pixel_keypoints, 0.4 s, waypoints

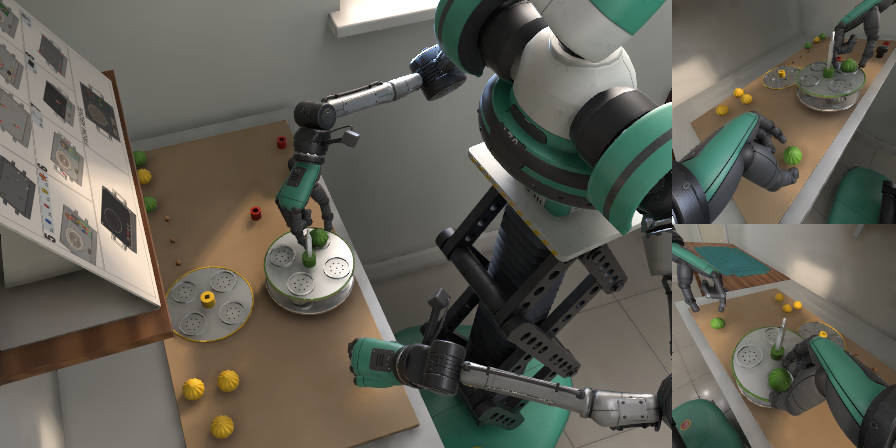R -36 19 1365, 31 80 51, -66 57 -48, 27, tips 15 18 124, 15 76 126, 7 43 74, -10 41 65, -22 40 59. L 68 225 1224, 8 26 96, 98 15 -12, 27, tips 15 -18 125, 15 -76 126, 7 -44 74, -10 -40 66, -22 -39 59. Base. Camera 1152, 0 -64 -77

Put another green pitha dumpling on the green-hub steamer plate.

R453419493482489493468508495t500500500i500500500m499500501r500499500l501499501 Lt500500500i500500500m500500500r500500500l500500500 B500500500
